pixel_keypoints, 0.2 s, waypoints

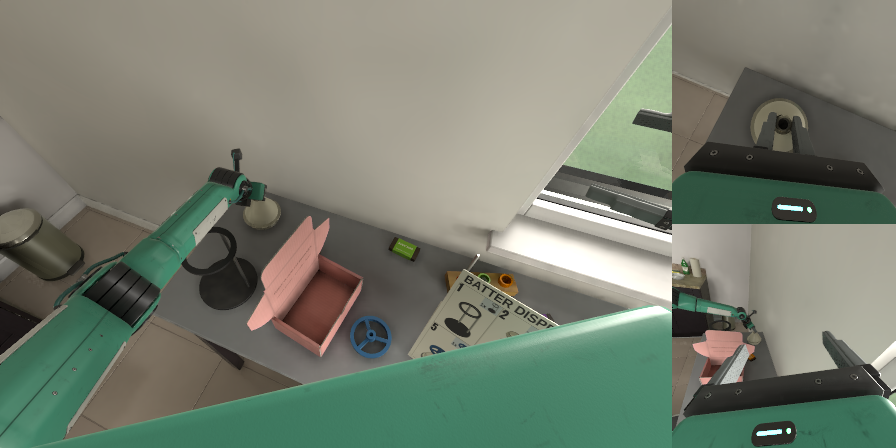R 360 -86 399, -70 -45 56, 59 -80 10, 110. L -248 -93 991, 8 3 100, 99 12 -9, 23. Base. Head -12 54. Camera 868, 0 -59 -81

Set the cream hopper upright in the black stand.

R891453500758458500810337500 L403440485421449488415448486 B500501500
